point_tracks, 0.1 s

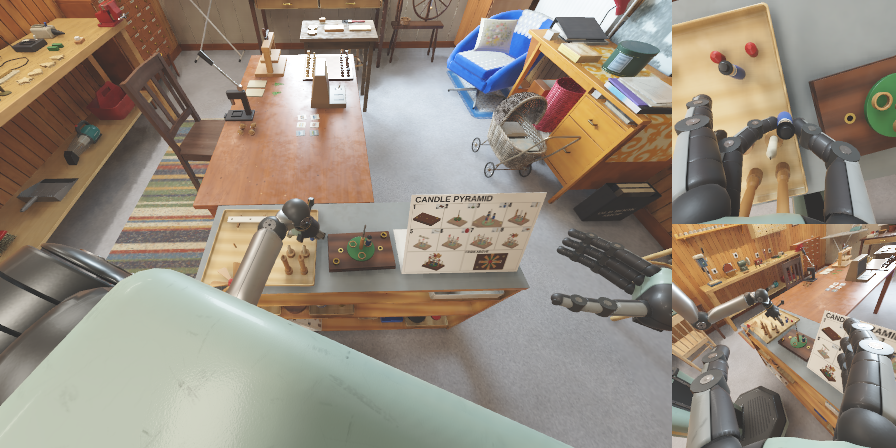R 401 78 418, -77 -33 55, 63 -55 55, 126, tips 0 -75 145, 23 74 147, 0 74 147, -23 74 147. L -90 41 881, 8 30 95, 96 25 -16, 13, tips 0 17 144, 23 -85 142, 0 -14 146, -23 -77 145. Base. Head 22 56. Camera 835, 0 -56 -83
0: (676.0, 304.3, 0.352)
1: (563.7, 299.4, 0.378)
2: (572.5, 243.0, 0.457)
3: (0.000, -0.075, 0.145)
4: (0.023, 0.074, 0.147)
5: (0.000, 0.074, 0.147)
6: (-0.023, 0.074, 0.147)
10: (303.5, 224.2, 0.767)
11: (314.6, 235.4, 0.878)
12: (305.9, 233.0, 0.883)
13: (0.000, 0.017, 0.144)
14: (0.023, -0.085, 0.142)
15: (0.000, -0.014, 0.146)
16: (-0.023, -0.077, 0.145)
base: (0.000, 0.000, 0.000)
head: (0.384, 0.975)

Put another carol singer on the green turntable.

0: (676.3, 304.2, 0.351)
1: (563.8, 299.3, 0.378)
2: (572.7, 242.9, 0.457)
10: (317.6, 227.1, 0.758)
11: (326.2, 238.1, 0.869)
12: (321.2, 236.1, 0.874)
13: (0.000, 0.006, 0.140)
15: (0.000, 0.004, 0.138)
head: (0.383, 0.972)
